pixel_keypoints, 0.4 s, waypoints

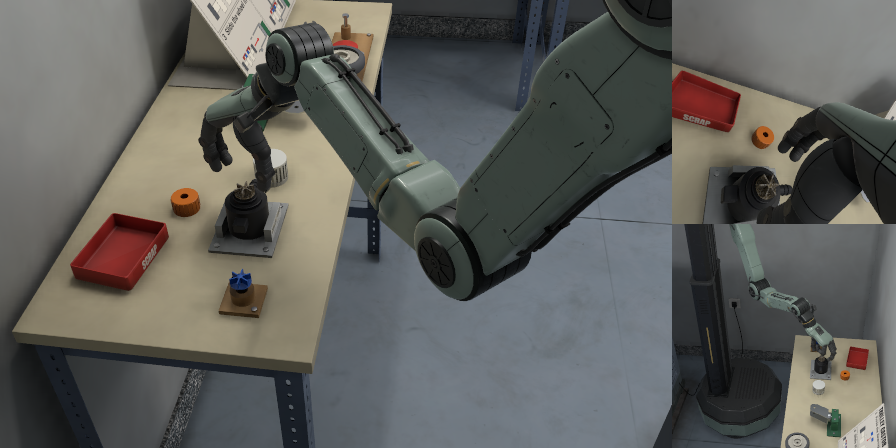R -145 -83 1159, 3 75 66, -76 -41 50, 74, tips 20 10 148, 31 102 150, 8 103 150, -13 49 80. Camera 1657, -3 -75 -66

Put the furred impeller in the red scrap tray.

R396325504424441504389406504t500505500i500496500m500496500r500500500
